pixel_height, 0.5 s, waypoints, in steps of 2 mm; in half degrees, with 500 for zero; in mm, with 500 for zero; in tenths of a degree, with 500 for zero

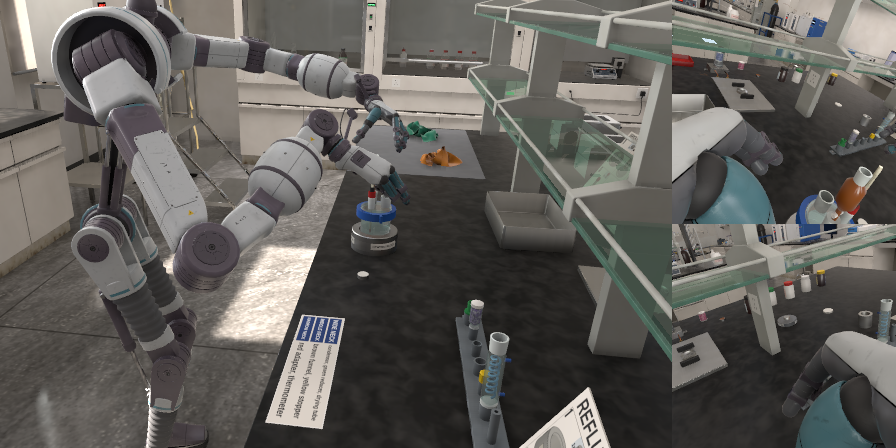R 162 460 1300, 55 76 34, 54 -1 -84, 32, tips 21 22 153, 22 94 155, 9 55 92. L 144 427 1710, -32 65 -69, -90 1 43, 119, tips 21 14 152, 30 -130 154, 6 -130 154. Base. Camera 1512, 1 39 92, 100 -3 0

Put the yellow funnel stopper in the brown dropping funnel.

R419245497500560501501t500500500m500500500 L376140543t500500500i500500500m500500500 B500500500
